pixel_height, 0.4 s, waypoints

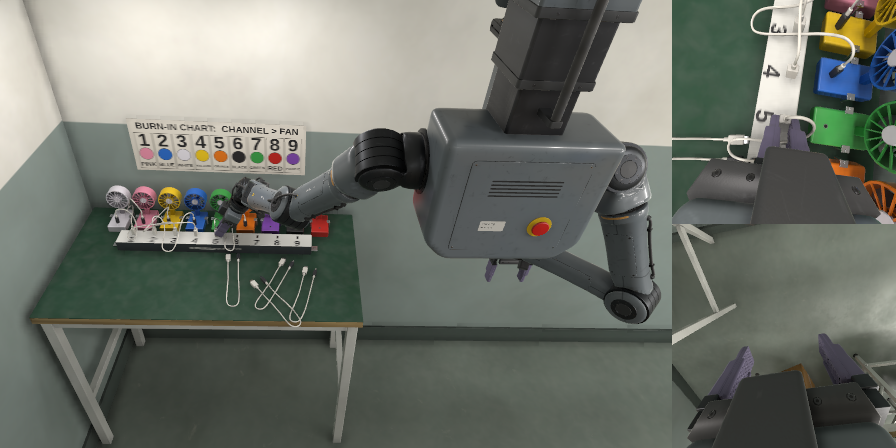R 589 1007 1022, 0 100 0, 100 0 7, 94. L -330 1071 1243, -52 85 -2, -3 0 100, 15. Base. Camera 1133, 4 63 77, 100 -7 0

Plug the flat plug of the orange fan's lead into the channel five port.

R504275126 L220232055500500500485
